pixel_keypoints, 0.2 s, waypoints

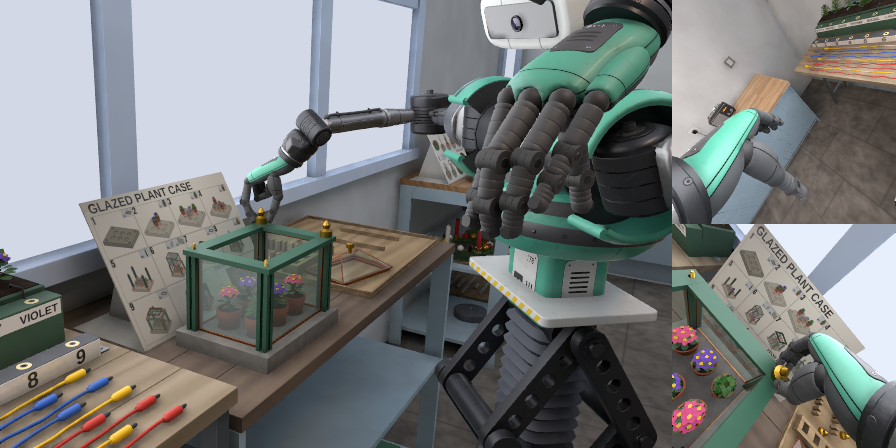R -159 -16 1322, -4 96 26, -99 -8 15, 16, tips 14 32 124, 24 64 125, 6 62 124, -10 41 57, -22 41 52. L 146 -13 451, -4 97 26, 82 -12 57, 96, tips 15 12 123, 21 -106 124, 4 -106 125, -13 -107 122, -28 -104 102. Base. Camera 550, 5 -96 -26

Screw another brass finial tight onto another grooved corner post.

R426405500429488497422485503t504517495i498490497m500495498r500500500l500501499 L718219499 B500500500
